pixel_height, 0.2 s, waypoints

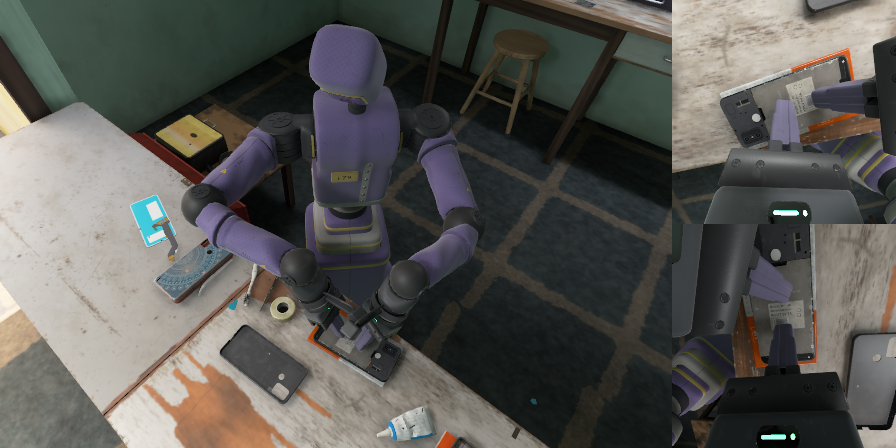R 11 725 310, 40 88 -25, -52 0 -85, 0. L 52 724 285, -40 88 -26, -54 0 84, 0. Camera 759, 0 79 62, 100 0 0

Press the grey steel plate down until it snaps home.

R340331029 L360343029500500500501
